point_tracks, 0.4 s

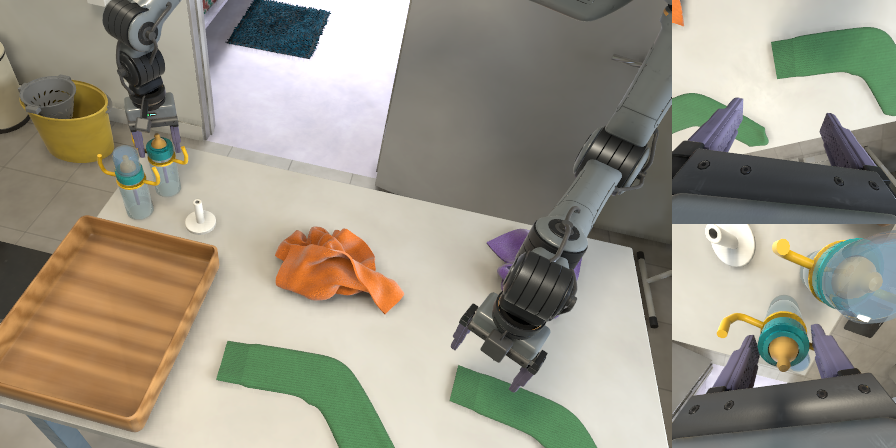R -383 -167 1151, -8 65 76, -95 17 -25, 64. L 236 212 826, -9 65 76, 77 53 -36, 94. Base. Camera 926, 9 -65 -76
0: (148.3, 100.7, 1.060)
1: (178.2, 143.6, 1.162)
2: (138.3, 148.9, 1.140)
10: (512.9, 319.8, 0.736)
11: (519.4, 382.5, 0.806)
12: (455.5, 337.1, 0.847)
base: (0.000, 0.000, 0.000)

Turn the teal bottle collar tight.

0: (148.8, 100.7, 1.060)
1: (173.7, 144.2, 1.159)
2: (143.8, 148.1, 1.143)
10: (512.8, 319.7, 0.736)
11: (519.4, 382.4, 0.806)
12: (455.5, 337.0, 0.847)
